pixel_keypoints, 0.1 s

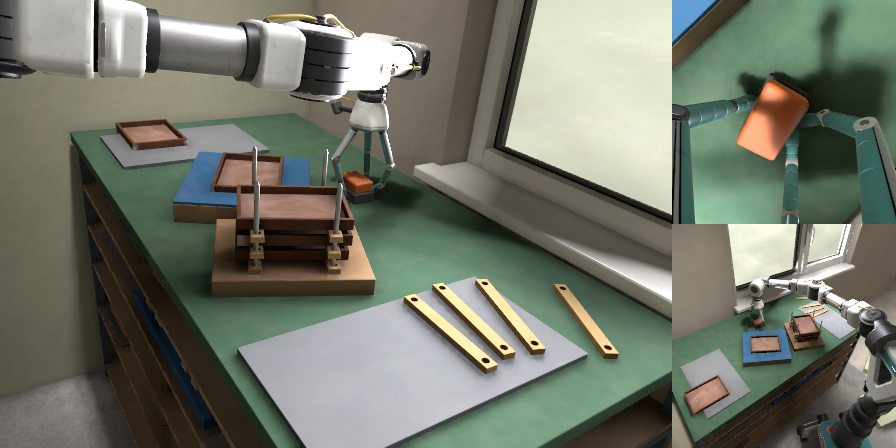R 56 -70 1240, -8 89 44, 89 -14 44, 36, tips 0 -42 199, 6 15 194, -5 15 194. Base. Camera 1290, 8 -89 -44

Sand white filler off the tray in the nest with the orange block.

R531362495517443498533439493t500532492i486480491m514479491 B500500500
